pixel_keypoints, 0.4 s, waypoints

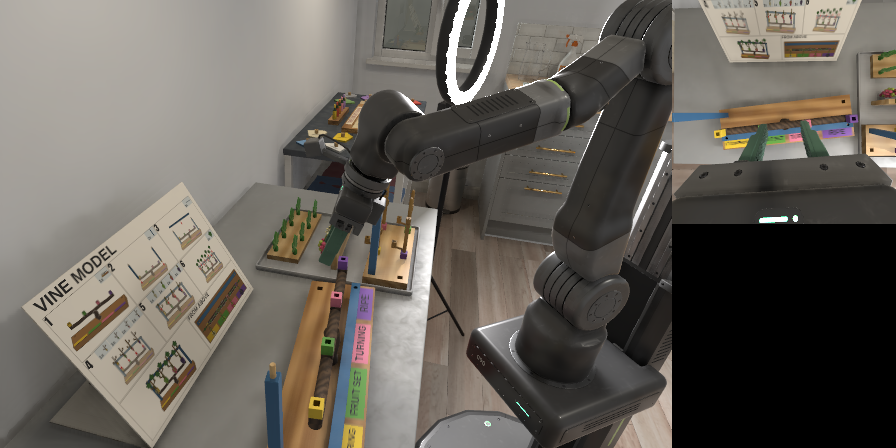R -9 37 719, -38 77 51, 15 -50 86, 46. Base. Camera 692, 4 -86 -51

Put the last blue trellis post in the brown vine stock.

R549398679518490673524465661 B500500500
